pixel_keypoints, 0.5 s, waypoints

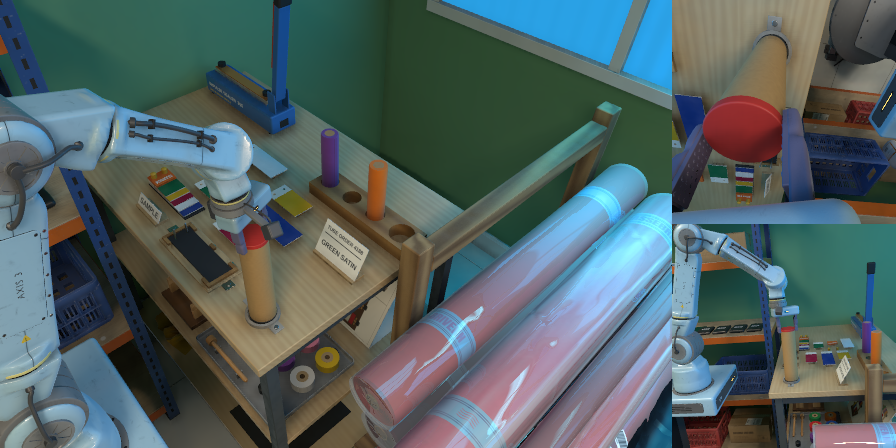R -160 37 955, 7 75 66, -47 61 -64, 56. Base. Camera 917, 0 -72 -69

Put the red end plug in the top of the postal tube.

R393449500421506505391557495 B500500500
